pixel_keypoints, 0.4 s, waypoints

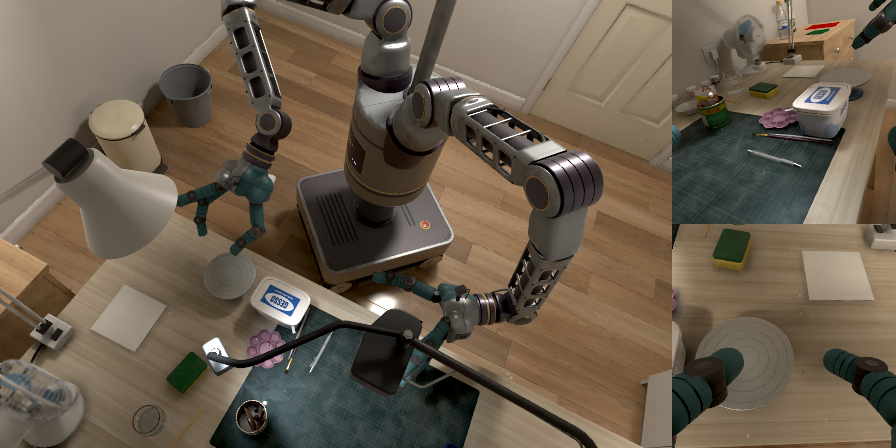R -324 36 1230, -46 86 21, -87 -49 9, 78, tips 0 -55 232, 37 164 207, 0 52 235, -37 164 207. L 136 241 1158, -100 6 -2, -6 -77 63, 202, tips 0 119 232, 37 -164 206, 0 -117 234, -37 -164 206. Camera 2017, 8 -50 -86

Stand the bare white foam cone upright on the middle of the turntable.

R405416541403481544377461542t500500500i500499501m500501500r500500500 L595630500545581500556695500t500500500i500500500r500500500
